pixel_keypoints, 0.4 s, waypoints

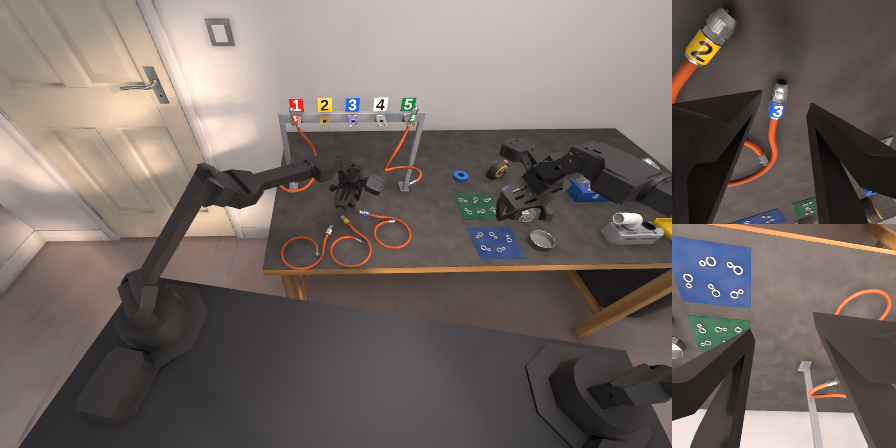R 392 -25 643, -8 42 90, -91 33 -24, 40. L 65 -69 915, 28 49 83, 38 -85 37, 31. Camera 1504, 0 -66 -75

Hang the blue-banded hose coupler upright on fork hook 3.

R707439500677477499659488501 L517447535526471531523486535
